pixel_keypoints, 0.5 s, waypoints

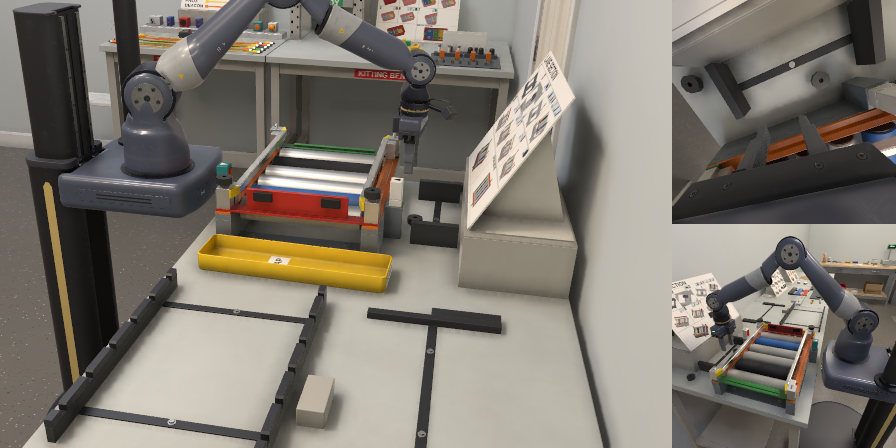R 171 -136 1637, -3 91 41, -27 39 -88, 44. Base. Camera 666, 3 -91 -42

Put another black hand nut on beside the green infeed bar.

R584393465573462466585477465 B500500500
